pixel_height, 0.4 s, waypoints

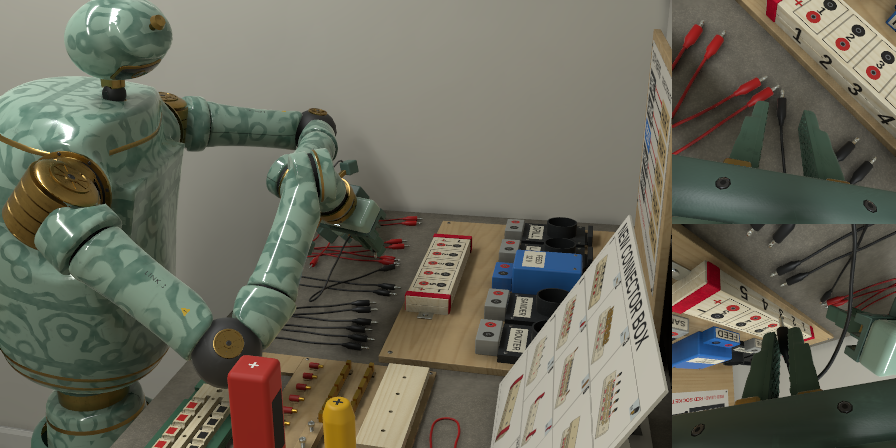R 43 506 1285, 43 72 55, -79 1 61, 10. L 51 571 1433, 67 70 25, 34 0 -94, 28. Base. Camera 625, -1 34 94, 100 3 0

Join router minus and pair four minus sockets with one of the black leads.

R371241120500500500491 L384265012500499500492
